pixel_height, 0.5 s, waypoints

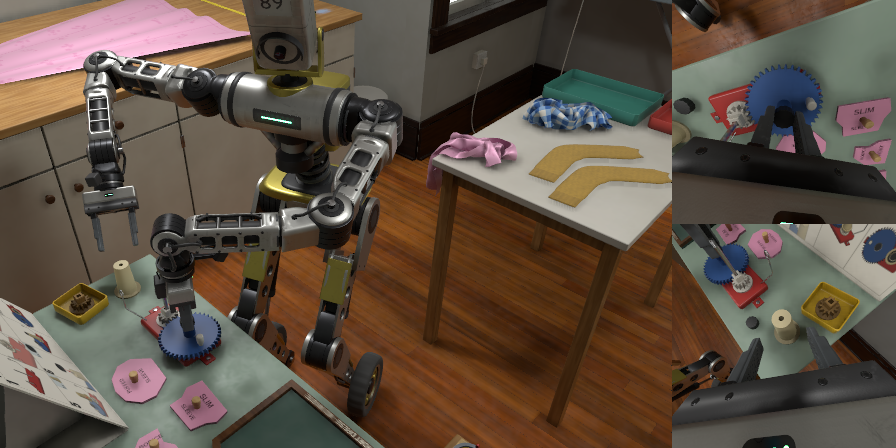R -488 829 1064, 19 73 -65, -96 0 -29, 62. L -295 856 855, 0 100 0, 28 0 -96, 26. Base. Camera 931, 0 59 81, 100 0 0

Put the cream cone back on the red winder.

R117242101 L185318075500616500474 B500500500
